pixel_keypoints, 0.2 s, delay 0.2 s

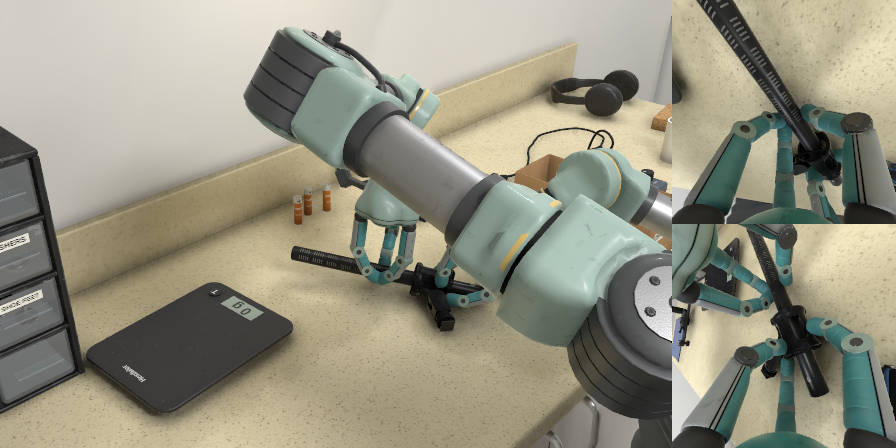R 150 77 1025, -78 57 28, 62 59 52, 29, tips 0 0 145, 38 15 149, -19 17 148. L 61 70 1047, -11 91 41, 27 -37 89, 10, tips 0 29 146, 4 -2 146, -5 -2 146. Camera 1514, 0 -87 -49

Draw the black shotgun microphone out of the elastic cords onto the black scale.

R680511501600575505613594497t500511492i478494495m505497498 L543473473541557505533589497t500473487i469518471m532517471
